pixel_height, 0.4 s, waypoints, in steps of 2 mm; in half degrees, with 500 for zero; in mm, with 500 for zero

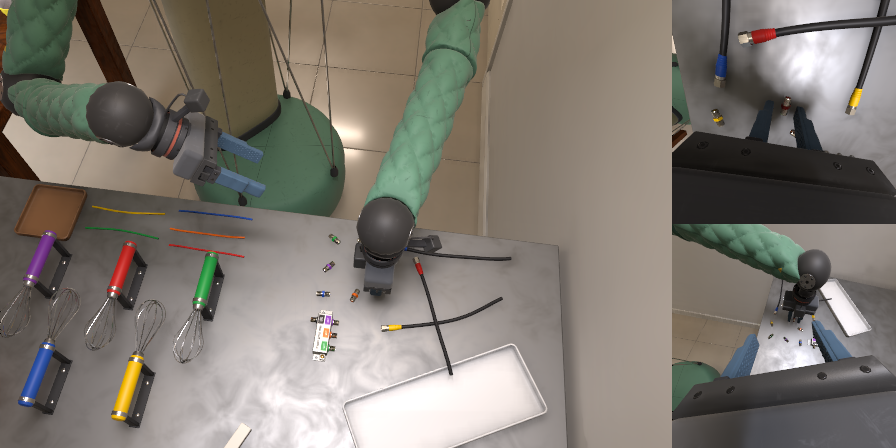R -126 748 514, 82 57 -6, 13 -30 -94, 75. L 74 999 443, 0 100 0, -13 0 -99, 29. Camera 1814, 0 87 49, 100 0 0

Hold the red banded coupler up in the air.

R254170534 L376281405500500500500
